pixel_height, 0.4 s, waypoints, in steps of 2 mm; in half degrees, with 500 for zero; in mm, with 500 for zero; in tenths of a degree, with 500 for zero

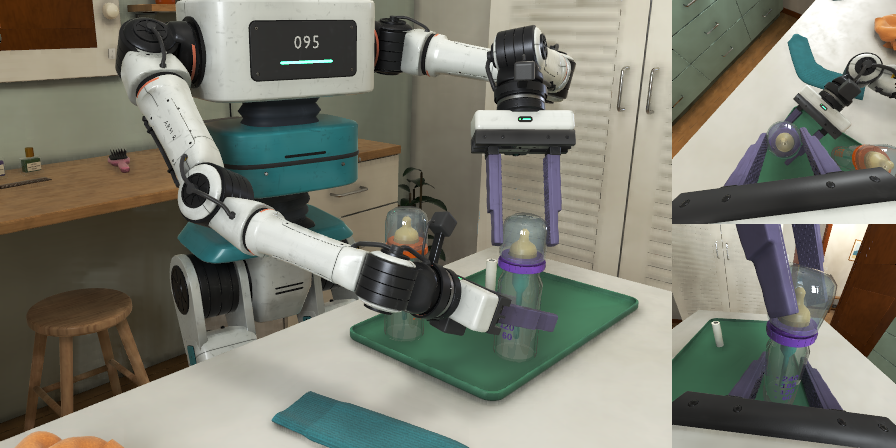R 263 387 855, 80 37 48, 51 0 -86, 57. L 245 272 841, -3 89 -46, -100 0 6, 59. Base. Camera 1248, 0 29 96, 100 1 0

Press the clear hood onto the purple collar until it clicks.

R528312430500500500492 L523235487494500501489
